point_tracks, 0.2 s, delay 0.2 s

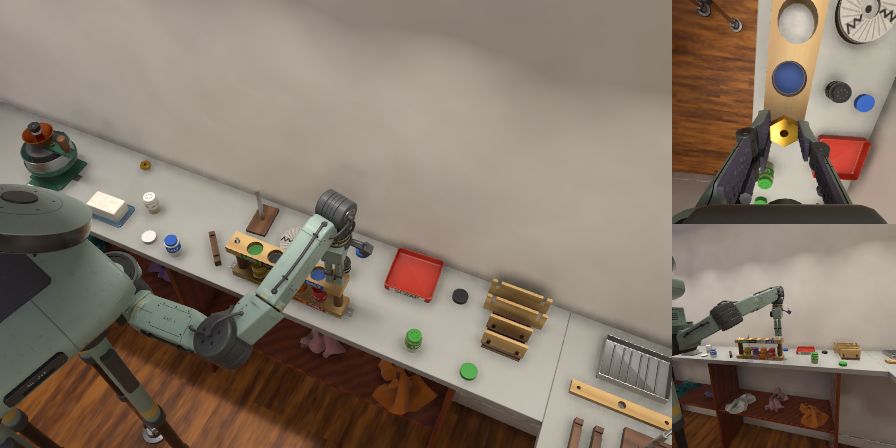R 3 118 1447, 1 61 80, 31 -76 57, 31. Base. Camera 1405, -1 -60 -80
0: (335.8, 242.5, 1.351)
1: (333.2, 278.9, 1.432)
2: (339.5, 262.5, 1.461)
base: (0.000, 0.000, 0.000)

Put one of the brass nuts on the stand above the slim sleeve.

0: (335.8, 246.0, 1.363)
1: (333.5, 281.1, 1.446)
2: (339.1, 266.5, 1.472)
